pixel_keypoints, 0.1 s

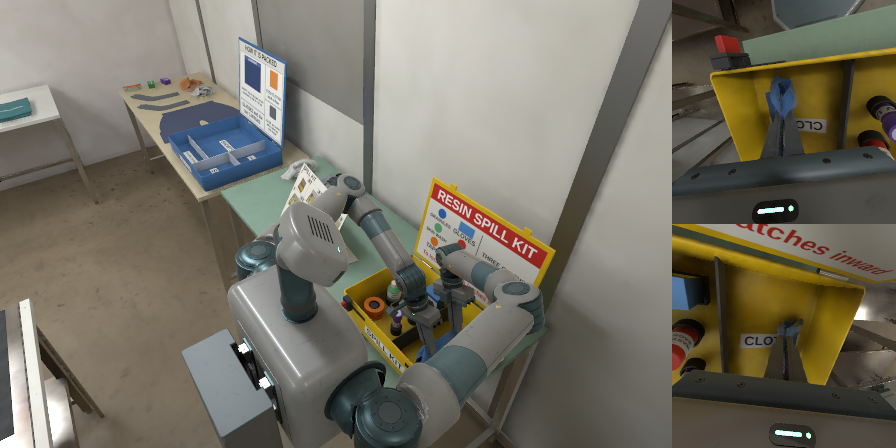R 383 339 1357, 16 94 31, 53 18 -83, 4. L 288 381 1308, 30 87 39, -53 -19 83, 4. Base. Camera 2094, -4 -78 -63

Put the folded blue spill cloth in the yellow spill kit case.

R612607515610652517619659512 L580637515584679518591686512
